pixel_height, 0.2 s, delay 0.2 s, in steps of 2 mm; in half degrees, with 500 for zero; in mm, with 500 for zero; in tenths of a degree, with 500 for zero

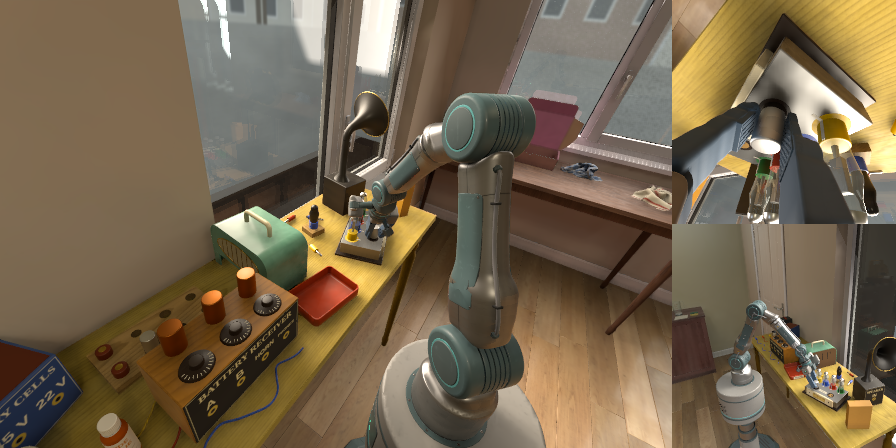R 175 611 858, -4 91 42, -99 1 -11, 29. Base. Camera 1645, 5 56 83, 100 -9 0

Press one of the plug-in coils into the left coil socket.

R369232517500500500515 B500500500
